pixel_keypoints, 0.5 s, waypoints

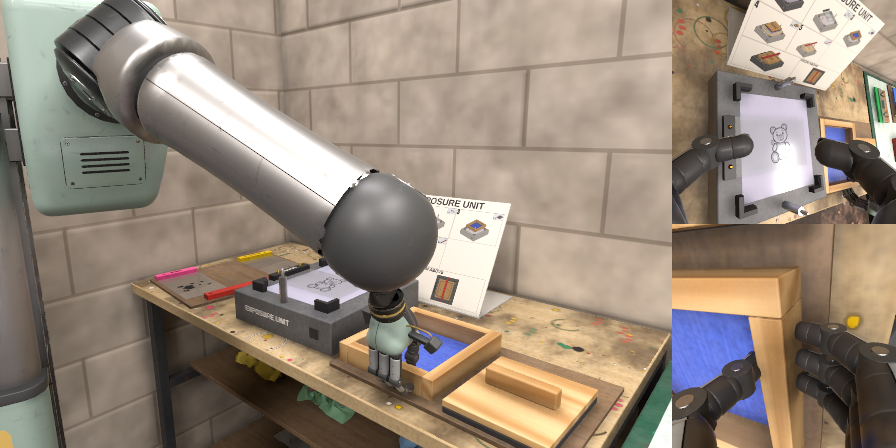R 120 265 848, 23 84 49, -64 51 -57, 19, tips 0 -21 144, 23 16 146, 0 15 146, -23 15 146. L -165 -127 1256, 79 58 22, 52 -42 -74, 42, tips 0 31 129, 23 -102 129, 0 -29 131, -23 -103 129. Base. Camera 477, -2 -98 -21

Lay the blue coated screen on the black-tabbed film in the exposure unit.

R554646499570712495562726505t500529486i500485495m500485494r500484494 L398386501441418500433432498t500500500i500500500m500500500r500501501 B500500500
